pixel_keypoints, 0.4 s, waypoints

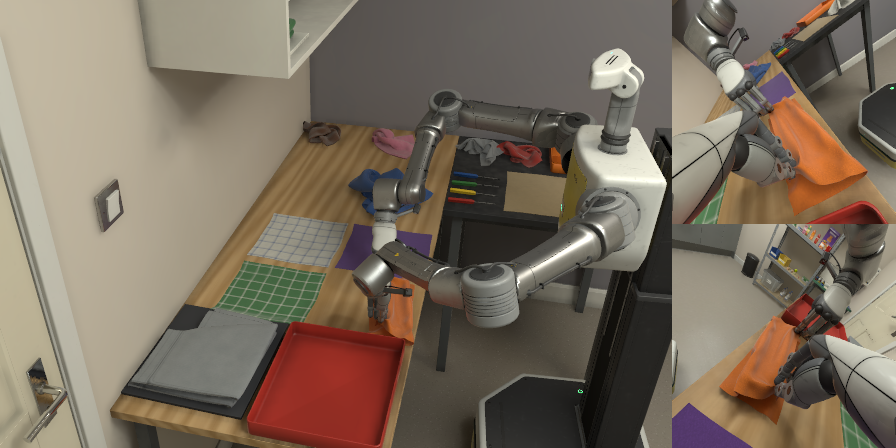R 145 142 1934, 0 85 52, -16 52 -84, 0, tips 19 51 133, 25 63 135, 6 58 135, -11 56 131. L 117 238 1779, 1 85 53, -15 53 -84, 0, tips 17 -42 136, 25 -53 135, 5 -50 135, -11 -52 132. Base. Camera 1195, 0 -85 -53

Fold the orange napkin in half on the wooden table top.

R543529508542577510541585506t501513494i499492497m500496498r500500500 L536588507534648505536637509t504467485i495517493m500507496 B500499500
